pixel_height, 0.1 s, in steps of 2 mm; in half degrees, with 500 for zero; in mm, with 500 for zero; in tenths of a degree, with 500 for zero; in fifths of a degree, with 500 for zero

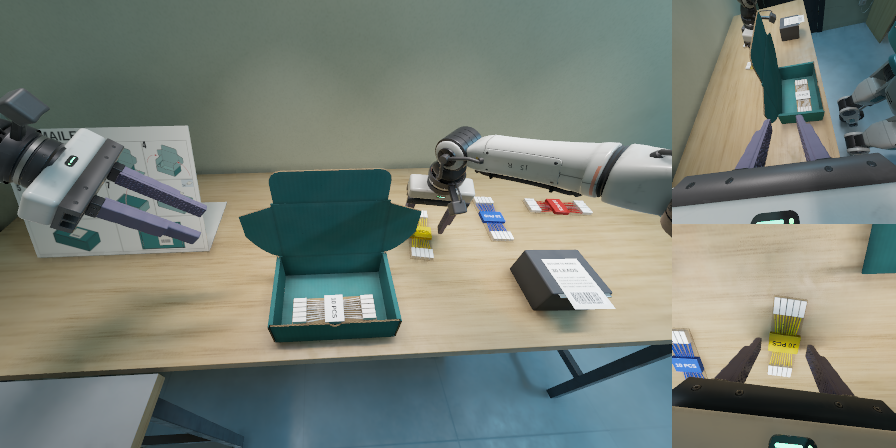R 226 496 473, 3 98 20, -99 0 15, 81. L -226 296 292, 69 71 15, 13 8 -99, 44. Base. Head 1 46. Camera 1315, 0 72 70, 100 0 0

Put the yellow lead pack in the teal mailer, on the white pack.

R420229400501500500500 L192221509 B500500500 E501499
